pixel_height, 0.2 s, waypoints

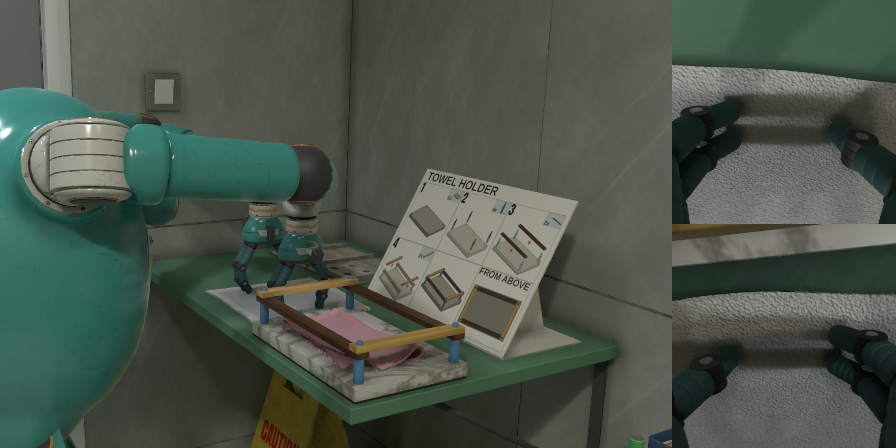R -54 488 1538, 1 100 1, -87 2 -49, 61, tips 0 -40 145, 12 38 146, -12 38 146. L -141 488 1686, 1 100 1, 86 -1 51, 61, tips 0 40 146, 12 -38 146, -12 -38 146. Base. Camera 507, 1 21 98, 100 -3 0

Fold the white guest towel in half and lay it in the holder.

R300305018500500500495t500504500i500496500m500496500 L262283017500500500495t500496500i500504500m500504500 B500500499
